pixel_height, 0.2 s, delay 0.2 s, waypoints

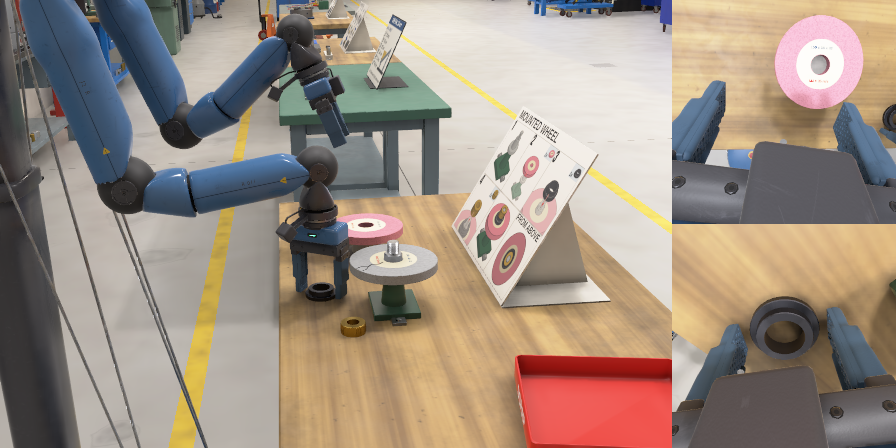R -47 581 1339, 0 100 0, 89 0 -45, 70. L -5 367 1619, 37 93 -8, -6 -6 -100, 94. Base. Camera 597, -1 33 95, 100 3 0

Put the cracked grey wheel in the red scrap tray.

R320278031500500500500 L339135229 B500500500
